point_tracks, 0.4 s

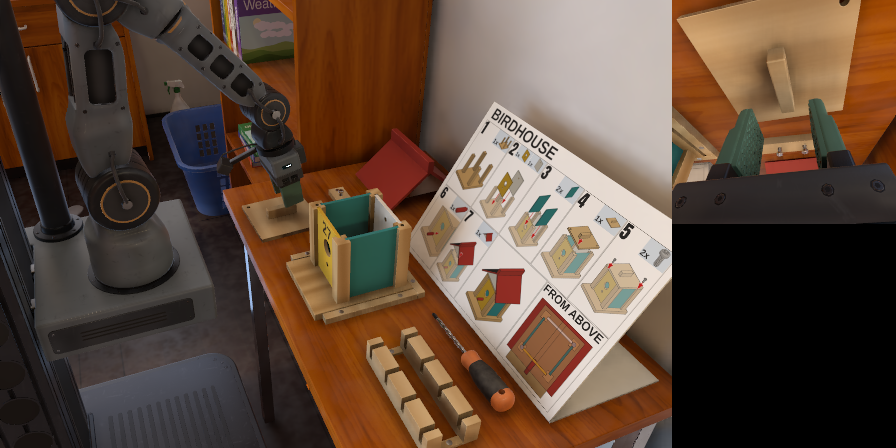R -93 -63 1160, 17 76 63, -42 -53 74, 44. Base. Camera 678, 0 -82 -58
0: (272.5, 138.2, 1.084)
1: (292.9, 198.7, 1.136)
2: (281.0, 182.7, 1.184)
base: (0.000, 0.000, 0.000)

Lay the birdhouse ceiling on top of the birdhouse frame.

0: (271.2, 151.7, 1.102)
1: (291.8, 210.4, 1.155)
2: (280.1, 194.0, 1.202)
